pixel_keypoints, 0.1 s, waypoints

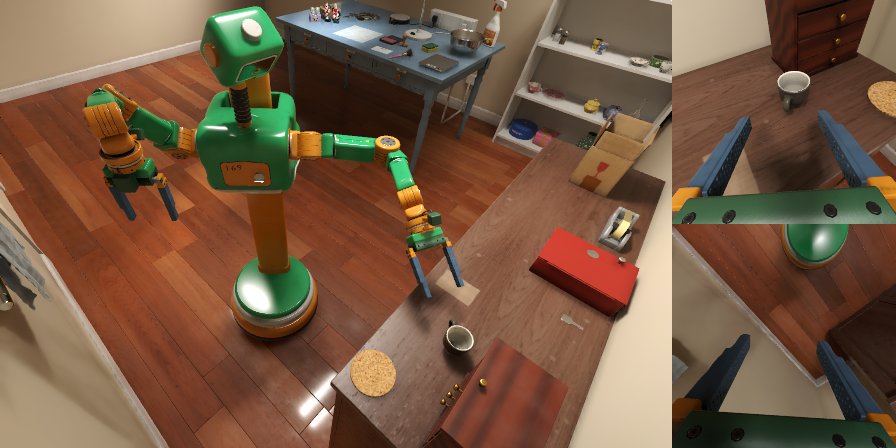R -404 -21 744, -5 69 72, 100 1 6, 80. L 252 149 796, 30 94 -19, -93 24 -29, 80. Camera 1554, 5 -69 -72

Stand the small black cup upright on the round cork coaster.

R296419500294484500340485500 L582552490586636480620613484
